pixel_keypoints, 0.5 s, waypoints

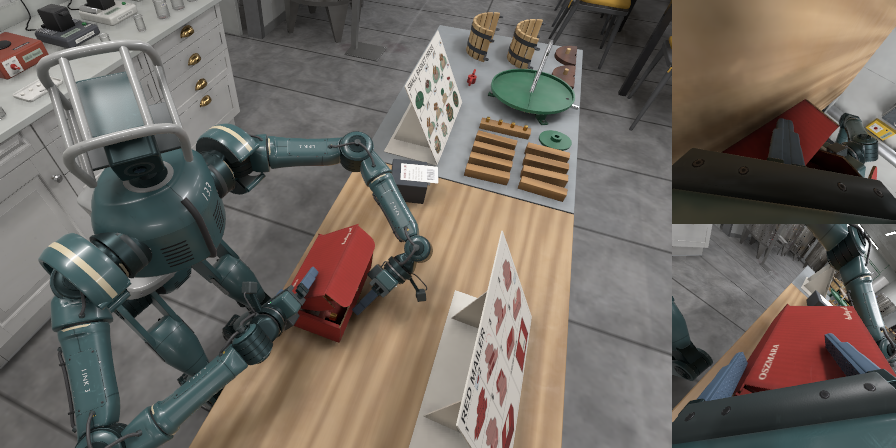R -93 143 969, 33 -43 84, 68 -51 -53, 109. L 55 209 1009, -69 71 12, -24 -6 -97, 0. Base. Camera 1706, 0 -66 -75

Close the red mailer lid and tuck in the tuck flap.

R437635500444605500477570500 L565543429530603424532601433 B500500500
